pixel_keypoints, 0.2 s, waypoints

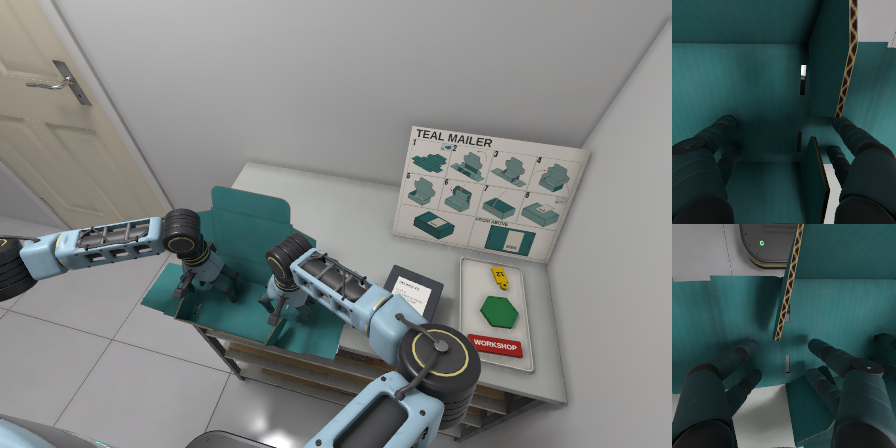R -111 190 776, -14 59 79, -95 -30 6, 50, tips 18 -33 131, 19 33 131, -19 33 131, -19 -33 131. L -296 153 825, 1 63 78, -96 -21 18, 99, tips 19 57 131, 19 -58 131, -19 -58 131, -19 57 131. Base. Camera 1548, -1 -63 -78

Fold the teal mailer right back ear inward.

R445578514462621509436610513t500500501i500500500m500502500r500499500 L364555510360586508400602510t500499501i500502501m500502501r500499501 B500500500
